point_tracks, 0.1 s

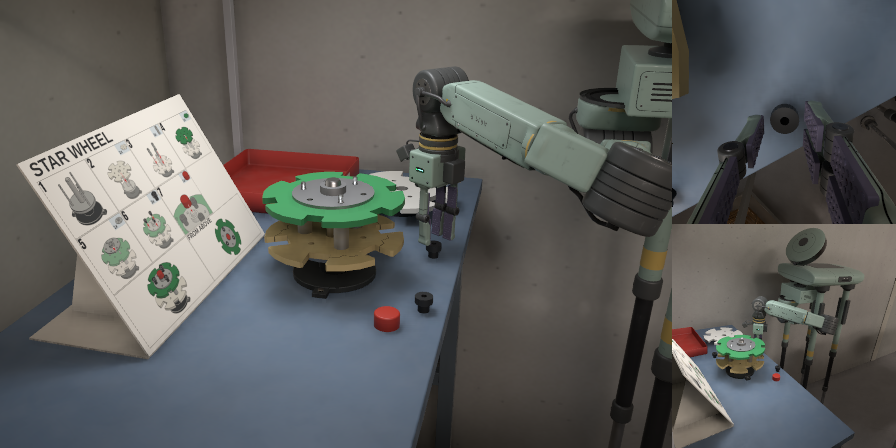R 171 11 1168, 1 92 39, 76 -27 60, 35. Base. Camera 1380, -1 -92 -39
0: (436.3, 163.7, 1.121)
1: (422.4, 234.0, 1.152)
2: (443.7, 225.4, 1.184)
base: (0.000, 0.000, 0.000)

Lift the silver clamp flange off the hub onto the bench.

0: (436.8, 132.4, 1.099)
1: (419.9, 204.5, 1.132)
2: (447.0, 197.5, 1.160)
